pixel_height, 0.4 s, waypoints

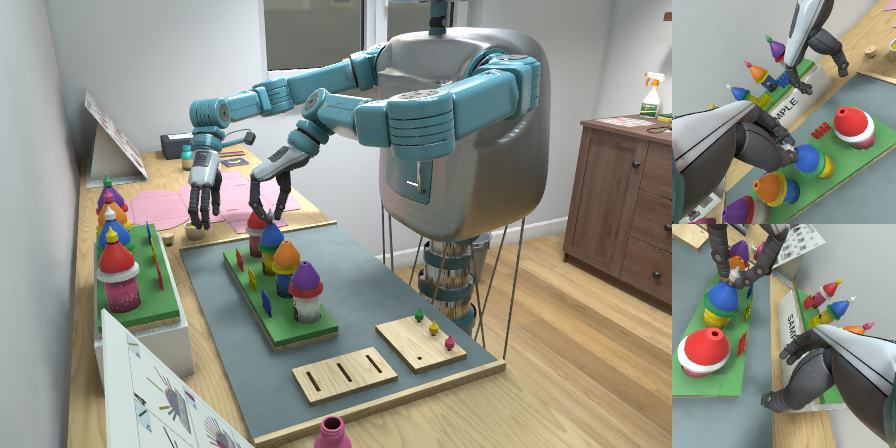R -270 395 1029, 0 100 1, -12 1 -99, 60, tips 15 9 124, 21 84 126, 4 84 125. L -130 363 955, -3 100 -4, 92 4 40, 6, tips 15 -37 125, 22 -59 126, 4 -56 126. Base. Camera 520, 0 37 93, 100 1 0

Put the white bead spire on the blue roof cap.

R209215125500500500501t500500500i500500500m500500500 L271217148500500500494t501487496i499509496m500504498
